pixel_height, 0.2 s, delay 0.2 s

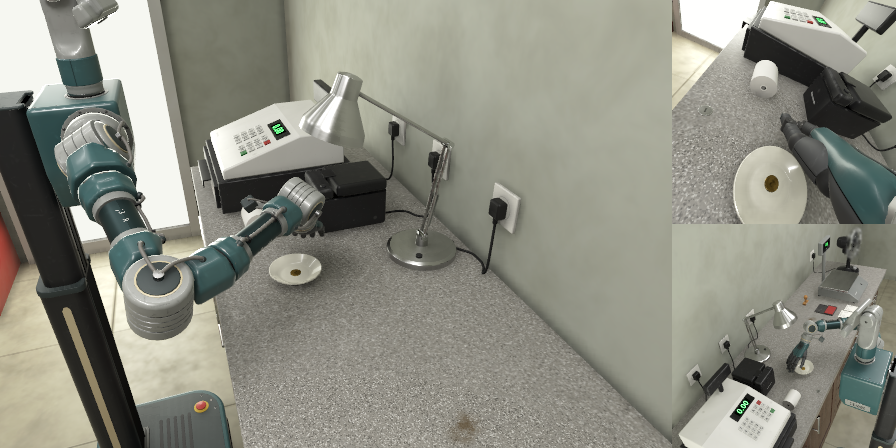R -106 628 932, -11 99 -3, 5 4 100, 22, tips 60 101 75, 24 135 105, 4 141 112, -17 137 105, -40 118 90. Camera 679, -1 50 87, 100 2 0

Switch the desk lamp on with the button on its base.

R293257051500500500478t463445506i493413519m501402468r507403464l517421474
